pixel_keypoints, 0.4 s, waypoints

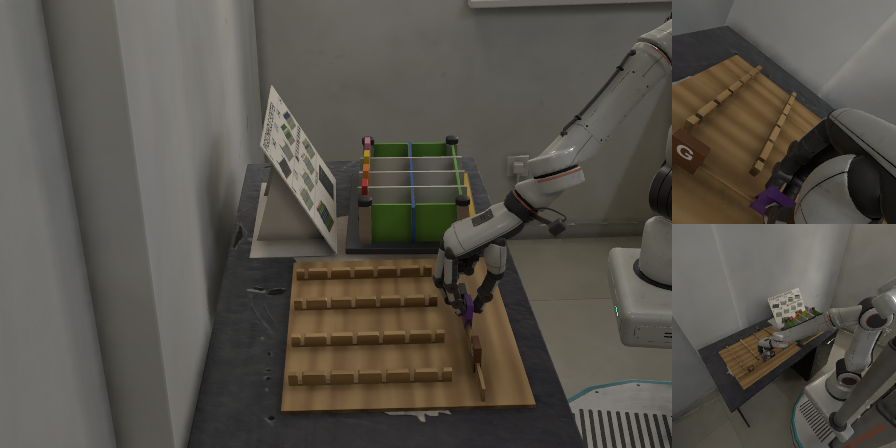R 241 145 1694, -3 90 43, -100 -3 -2, 10, tips 22 48 177, 34 80 178, 9 79 179, -14 57 94, -30 56 85. Base. Camera 941, -3 -90 -43

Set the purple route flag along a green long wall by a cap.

R636503491635591491624590491t501515495i498492498m499494496r500500493l501501493 B500500500
